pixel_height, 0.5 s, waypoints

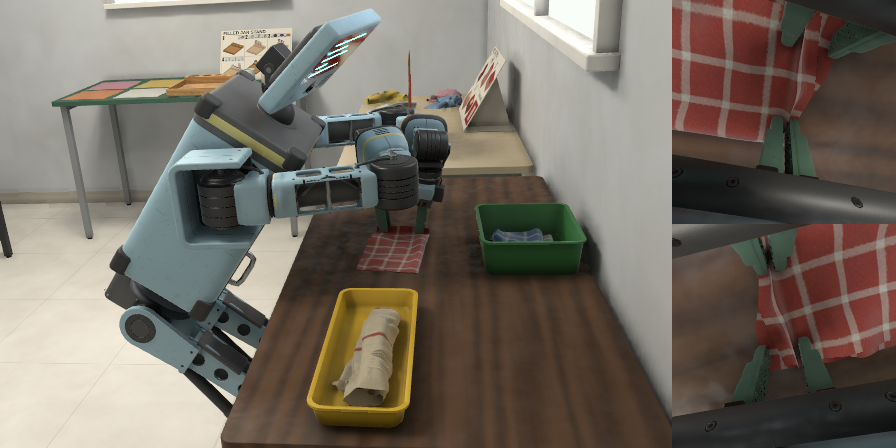R 84 629 1637, 11 99 -10, -25 -7 -97, 32. L 167 630 1608, -13 99 4, 25 -1 97, 5. Base. Camera 645, -2 35 93, 100 6 0

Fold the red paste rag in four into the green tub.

R383227014499500500483 L419228012500500500499 B500500500
